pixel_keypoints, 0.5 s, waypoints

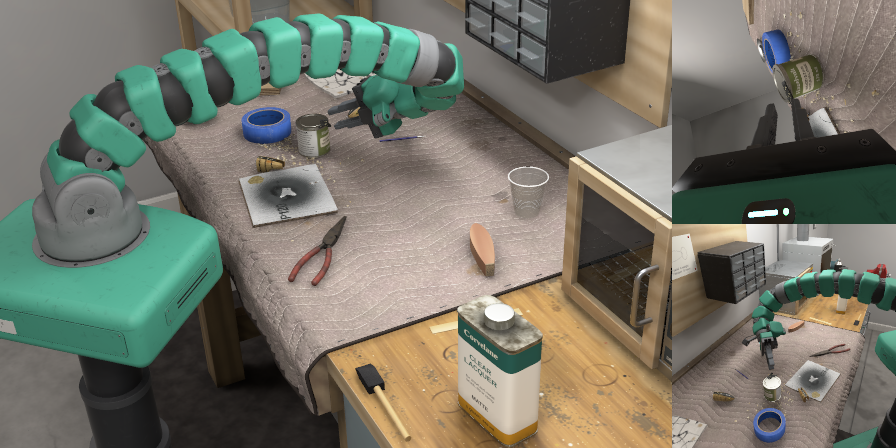R 4 -213 2011, -80 16 58, 41 85 33, 21. Camera 980, -7 -85 -53

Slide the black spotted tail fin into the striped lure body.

R545339511490334506496361508
